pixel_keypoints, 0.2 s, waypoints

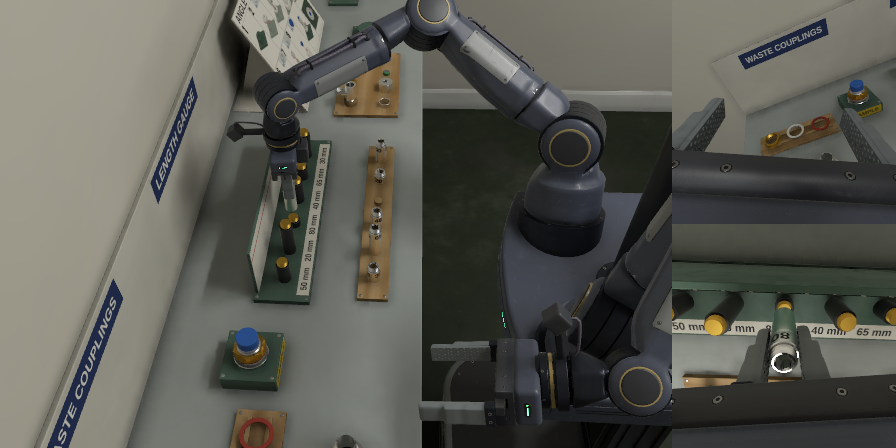R -94 -73 1319, 5 67 74, -4 -74 67, 24. L 121 189 800, -96 6 29, 24 -37 89, 110. Base. Camera 1047, -5 -67 -74

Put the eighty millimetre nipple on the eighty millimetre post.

R448388513454464515455446509 L701731500603687500592781500 B500500500
